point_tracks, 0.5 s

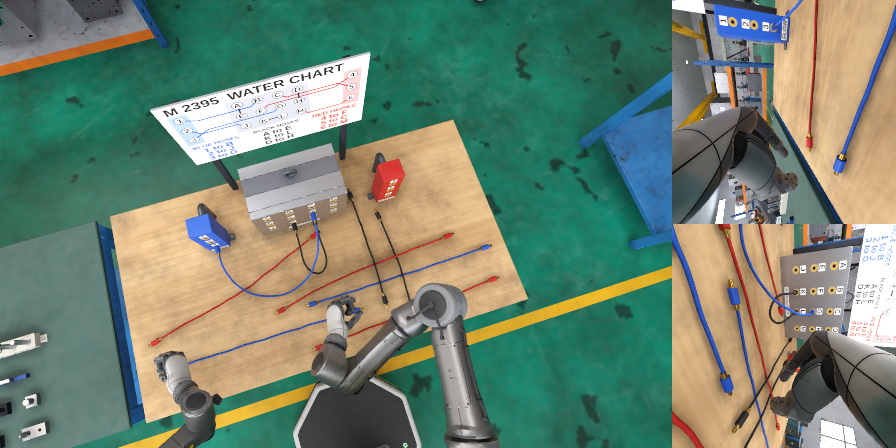R 59 257 1221, 67 -17 72, -45 -86 22, 14, tips 15 29 135, 16 72 136, 7 47 80, -11 43 71. L -514 428 1175, -76 26 59, 14 96 -23, 14, tips 15 -29 134, 16 -72 135, 7 -47 80, -11 -43 71. Base. Camera 1350, 1 -24 -97
0: (327.3, 319.8, 1.135)
1: (356.6, 311.3, 1.217)
2: (351.5, 301.3, 1.225)
3: (0.015, 0.029, 0.135)
4: (0.016, 0.072, 0.136)
5: (0.007, 0.047, 0.080)
6: (-0.011, 0.043, 0.071)
10: (183.5, 365.2, 1.104)
11: (162.2, 373.0, 1.171)
12: (161.8, 361.0, 1.179)
13: (0.015, -0.029, 0.134)
14: (0.016, -0.072, 0.135)
15: (0.007, -0.047, 0.080)
16: (-0.011, -0.043, 0.071)
base: (0.000, 0.000, 0.000)

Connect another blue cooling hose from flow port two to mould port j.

0: (326.3, 317.9, 1.181)
1: (355.8, 314.4, 1.259)
2: (352.4, 304.1, 1.267)
4: (0.016, 0.072, 0.135)
10: (186.7, 361.9, 1.148)
11: (167.2, 374.3, 1.211)
12: (165.0, 363.0, 1.219)
14: (0.017, -0.073, 0.136)
15: (0.006, -0.047, 0.080)
